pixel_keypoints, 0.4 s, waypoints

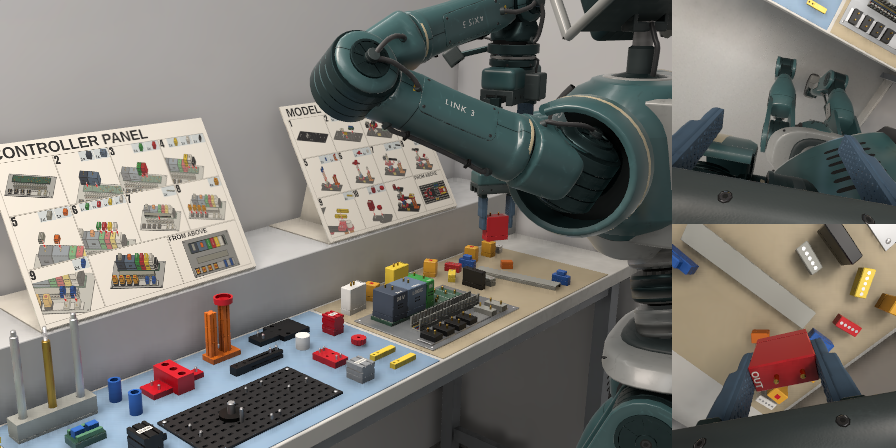R 357 -2 1826, 0 96 28, -97 7 -23, 51. L 243 -101 1157, 0 96 28, 53 -23 81, 110. Base. Camera 1416, 0 -96 -28

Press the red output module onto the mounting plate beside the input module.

R633433451645515444616513460 L674264500 B500500500
